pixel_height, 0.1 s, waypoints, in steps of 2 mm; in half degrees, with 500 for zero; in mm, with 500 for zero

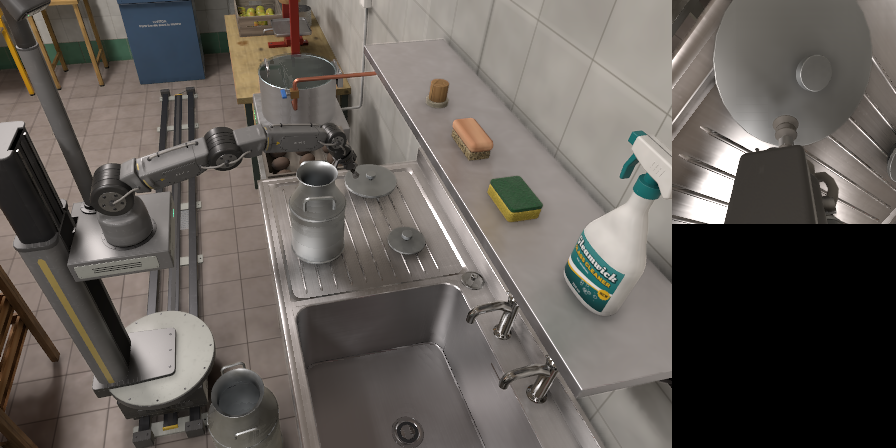R 88 1036 1354, 42 89 16, 86 -35 -37, 40. Camera 1992, 1 68 73, 100 -2 0

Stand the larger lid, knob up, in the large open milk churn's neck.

R356175477500500499500
